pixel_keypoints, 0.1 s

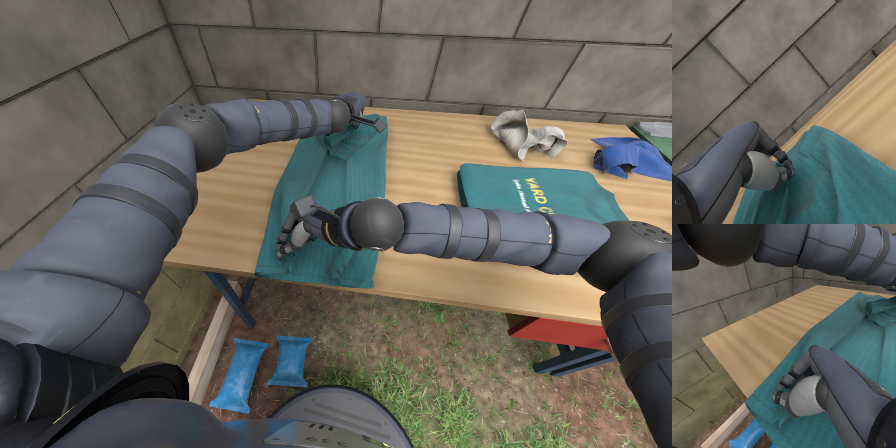R -106 46 497, -61 64 46, -30 -73 61, 0, tips 17 37 125, 17 51 125, 7 45 63, -10 43 56, -22 42 51. L 64 -306 775, 12 15 98, -31 95 -10, 0, tips 16 -39 125, 16 -52 126, 6 -45 63, -10 -43 56, -22 -42 51. Base. Head 15 50. Camera 1248, 0 -64 -77

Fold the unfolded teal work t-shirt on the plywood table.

R480471500445540500444528500t502534483i507467481m500500500r500500500l501499501 L519311502519355501522342502t504466483i507533482m500501501r500500500l501501501 B500500500
